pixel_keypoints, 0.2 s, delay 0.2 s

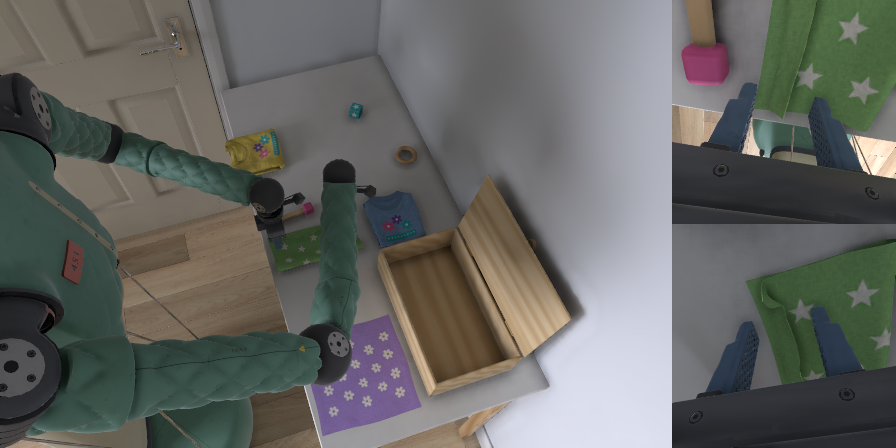R 12 -11 1566, 2 53 85, 30 81 -51, 46. L -168 37 1536, 2 52 85, 29 81 -50, 45. Base. Camera 2155, -1 -51 -86

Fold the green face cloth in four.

R506467492500474496506508502 L437495492444535502436500496 B500500500
